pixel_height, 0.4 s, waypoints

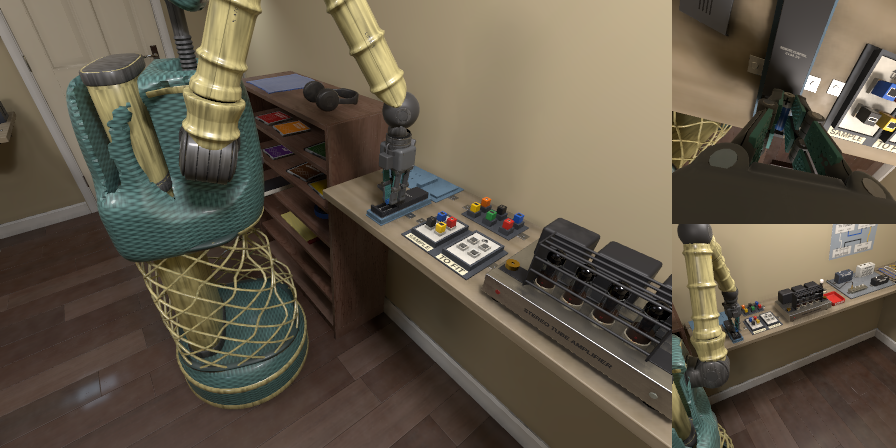R 149 485 824, 1 100 1, 57 0 -82, 14. Base. Camera 548, -1 58 82, 100 2 0

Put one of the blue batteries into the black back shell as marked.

R389196062500501500498 B500500500
